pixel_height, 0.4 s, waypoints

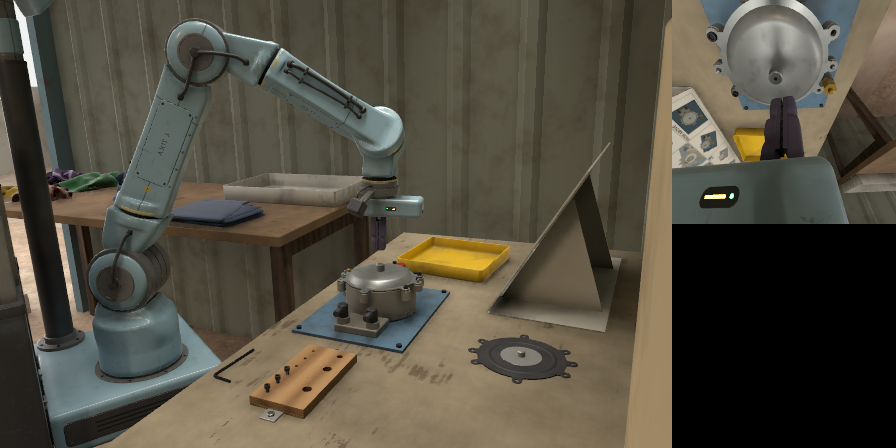R 66 275 943, -3 100 1, -96 -3 27, 1. Base. Camera 405, -1 24 97, 100 4 0

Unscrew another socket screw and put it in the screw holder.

R389248104499522496511
